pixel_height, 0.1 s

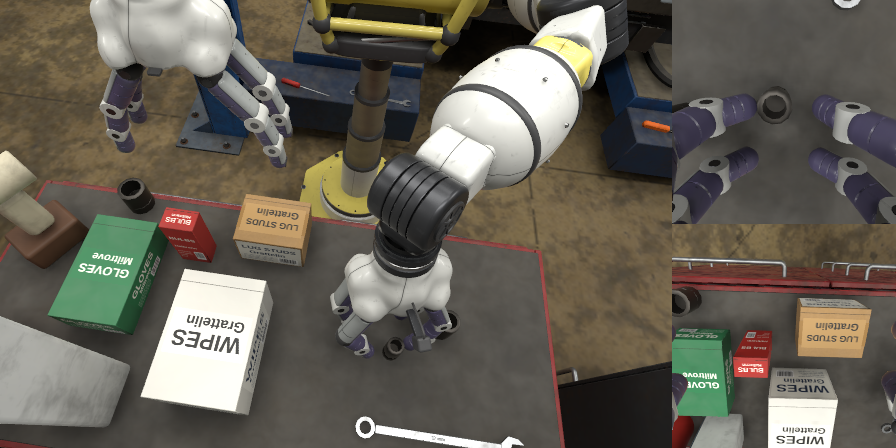R -180 474 408, 0 100 0, 100 0 -9, 202, tips 29 -117 235, 29 116 235, -29 116 235, -29 -116 235. L 118 703 167, 3 98 -19, -98 0 -17, 52, tips 29 39 235, 29 -39 235, -29 -39 235, -29 39 235. Camera 748, 4 88 47, 100 -4 0

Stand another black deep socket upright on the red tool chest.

R205132274 L384328045500500500476t500486500i500512500m500514500r500487500
